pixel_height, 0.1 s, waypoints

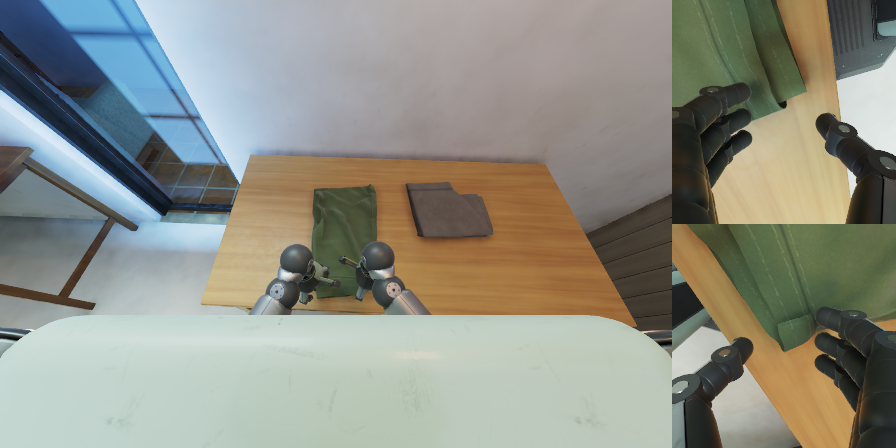R 90 732 196, -4 100 1, 38 1 93, 52, tips 0 -36 145, 23 34 147, 0 34 147, -23 34 147. L -70 729 186, 9 100 0, -37 3 -93, 54, tips 0 37 145, 23 -35 147, 0 -35 146, -23 -35 146. Base. Head 0 60. Camera 798, 0 87 50, 100 0 0

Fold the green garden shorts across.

R362283060500498500499t500501500i500499500m500499500r500499500 L315286063500498501507t500505500i500495500m500496500r500496500 B500500500 E496500
